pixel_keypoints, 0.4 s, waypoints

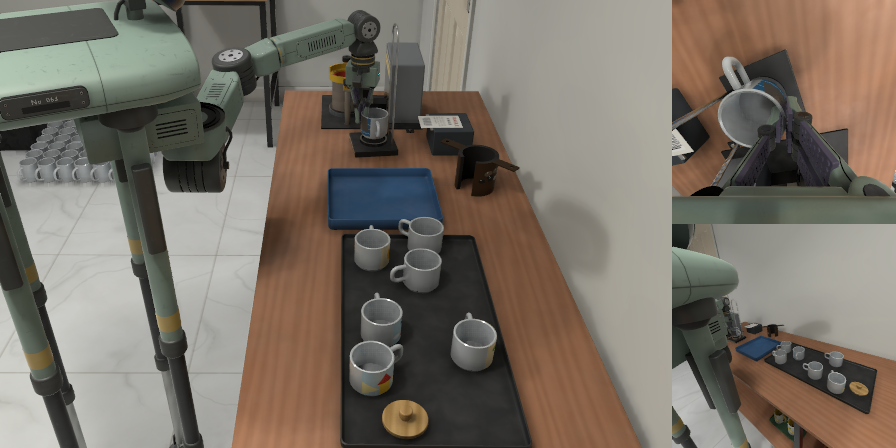R 72 -300 1834, 1 83 55, -97 -12 20, 4. Base. Camera 1674, 1 -83 -56

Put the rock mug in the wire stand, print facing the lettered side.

R526283505527345506522345505 B500500500
